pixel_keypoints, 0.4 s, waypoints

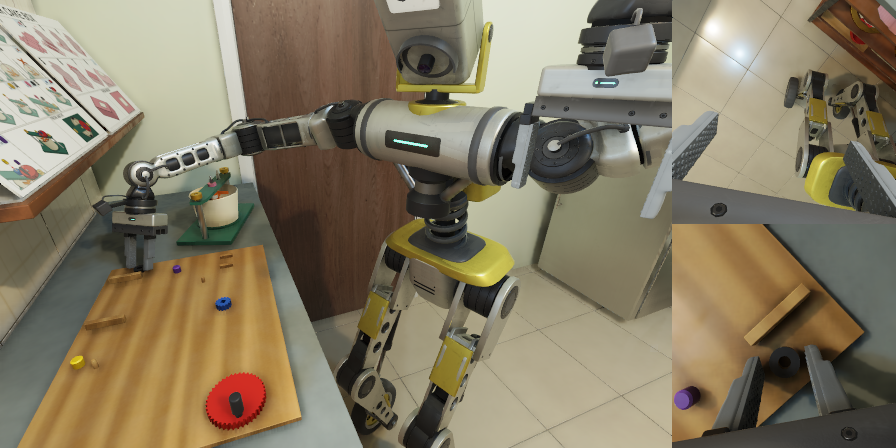R -460 93 785, -6 99 8, -97 -8 21, 37. L 261 -38 359, 3 90 44, -67 -31 67, 110. Base. Camera 441, -3 -90 -44

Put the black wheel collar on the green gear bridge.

R304483499314561499293557499 L778262500
